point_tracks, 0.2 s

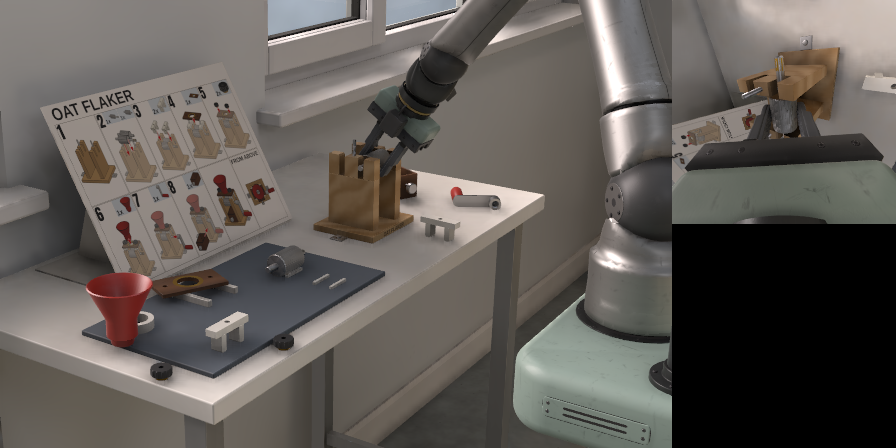R 68 -108 1900, -47 69 56, 69 68 -25, 35. Camera 647, 1 -94 -33
0: (410.6, 106.9, 1.833)
1: (363.4, 148.8, 1.907)
2: (386.3, 170.4, 1.893)

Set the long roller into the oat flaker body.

0: (411.2, 109.3, 1.834)
1: (365.8, 152.7, 1.906)
2: (385.2, 171.0, 1.894)
